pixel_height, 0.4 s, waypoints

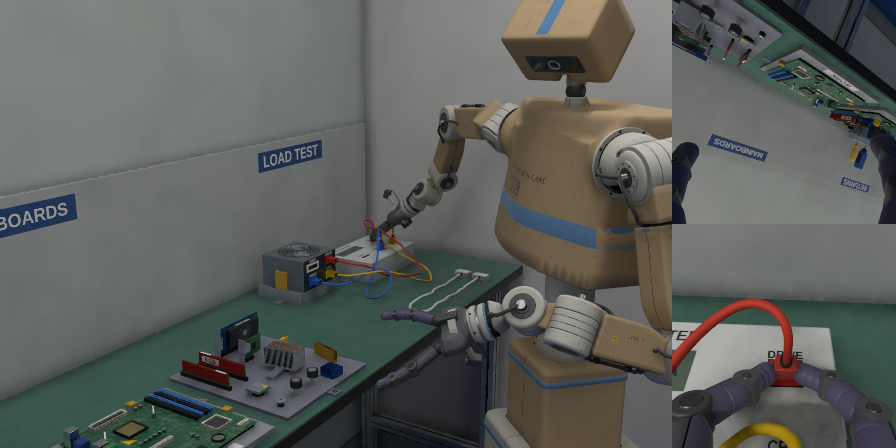R 110 607 2208, -62 66 43, 57 0 82, 12, tips 0 -13 145, 0 15 146. L 73 501 1127, -90 35 26, -10 42 -90, 126, tips 0 75 146, 0 -74 147. Base. Camera 689, -1 25 97, 100 2 0

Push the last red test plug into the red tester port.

R375235079499500499518t500489501i500508500 L385346188 B500500500
